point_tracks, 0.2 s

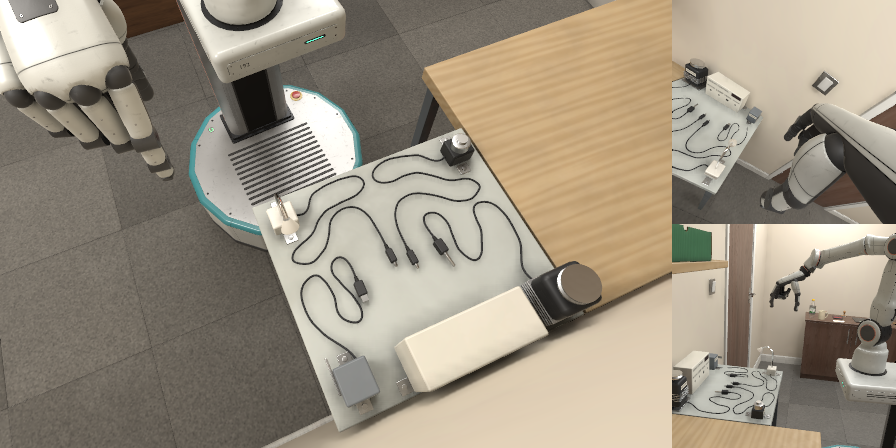R -217 -114 479, 7 42 91, 38 83 -41, 72, tips 22 2 177, 22 128 178, 9 62 105, -14 57 94, -30 55 85. Base. Camera 1537, 0 -38 -92
0: (85.5, 41.1, 0.370)
1: (142.5, 97.4, 0.498)
2: (157.4, 155.2, 0.460)
3: (0.022, 0.002, 0.177)
4: (0.022, 0.128, 0.178)
5: (0.009, 0.062, 0.105)
6: (-0.014, 0.057, 0.094)
7: (-0.030, 0.055, 0.085)
base: (0.000, 0.000, 0.000)

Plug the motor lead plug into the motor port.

0: (128.0, 62.6, 0.393)
1: (183.3, 119.4, 0.517)
2: (190.2, 165.6, 0.480)
3: (0.021, 0.013, 0.177)
4: (0.021, 0.116, 0.178)
5: (0.009, 0.062, 0.106)
